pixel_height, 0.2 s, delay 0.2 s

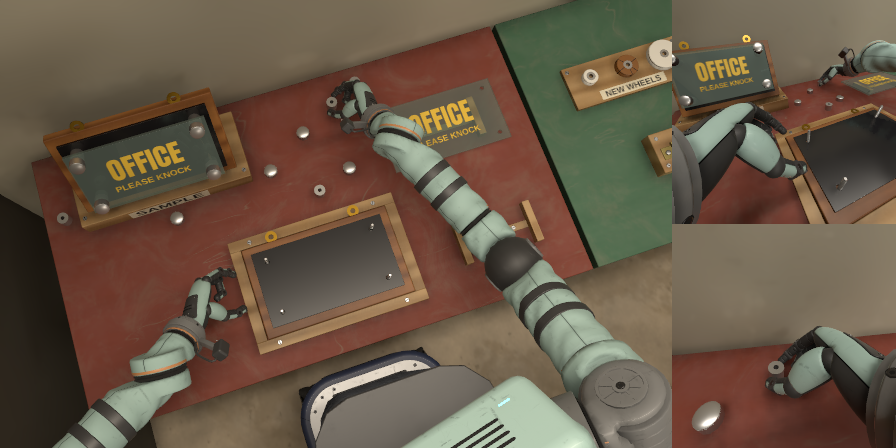R 14 1146 515, -68 72 14, 20 0 98, 14, tips 13 20 104, 13 57 105, 5 37 62. L -151 1060 134, 61 76 20, 32 0 -95, 31, tips 13 -9 104, 12 -70 105, 5 -36 62. Base. Camera 1163, 1 97 23, 100 -2 0

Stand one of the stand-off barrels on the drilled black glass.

R333102014500500500494t500504500i500497500m500500500 L235291103500500500501t501500500i500500500m500500500 B500500500
